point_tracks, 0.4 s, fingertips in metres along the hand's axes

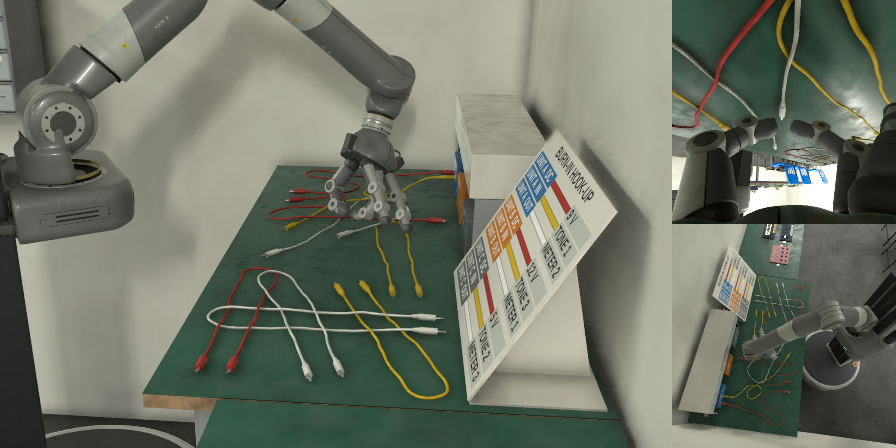R 25 -13 1530, -30 96 -3, 65 18 -74, 15, tips 0 -20 158, 30 125 157, 0 18 160, -30 125 157. Base. Camera 560, 0 -94 -35
0: (366.0, 157.5, 1.533)
1: (342.1, 214.6, 1.542)
2: (353.9, 217.7, 1.517)
3 thumb: (0.000, -0.020, 0.158)
4 index: (0.030, 0.125, 0.157)
5 middle: (0.000, 0.018, 0.160)
6 ring: (-0.030, 0.125, 0.157)
base: (0.000, 0.000, 0.000)

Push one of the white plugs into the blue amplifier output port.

0: (366.9, 157.2, 1.534)
1: (343.3, 214.3, 1.544)
2: (355.3, 217.4, 1.519)
4 index: (0.030, 0.124, 0.157)
5 middle: (0.000, 0.018, 0.161)
